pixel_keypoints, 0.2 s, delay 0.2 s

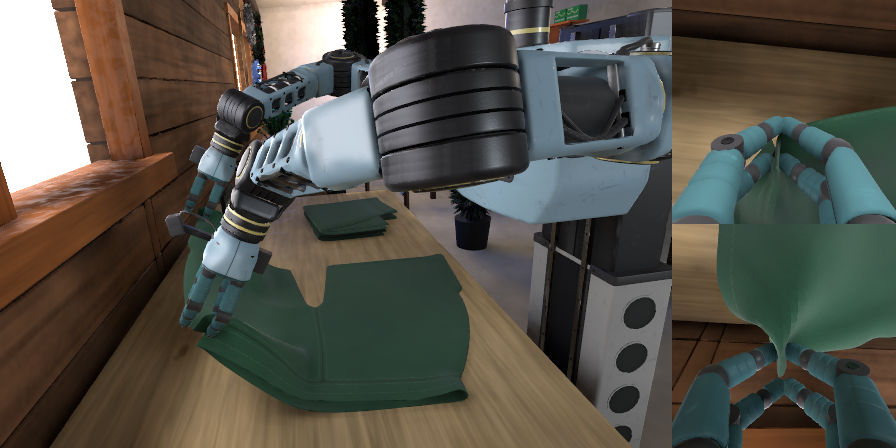R -279 -25 852, -44 88 19, 19 29 -94, 1, tips 18 -10 128, 19 7 128, -19 5 127, -19 -5 127. L -184 129 577, -45 87 19, -19 -30 93, 0, tips 19 3 132, 19 -6 133, -19 -17 129, -19 1 129. Base. Camera 412, -6 -95 -31

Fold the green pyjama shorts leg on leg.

R401375493377455489377457495t500516492i500477486m500480487r500520487 L416503494379613493377623492t500476484i500537473m500527487r500475483 B500500500
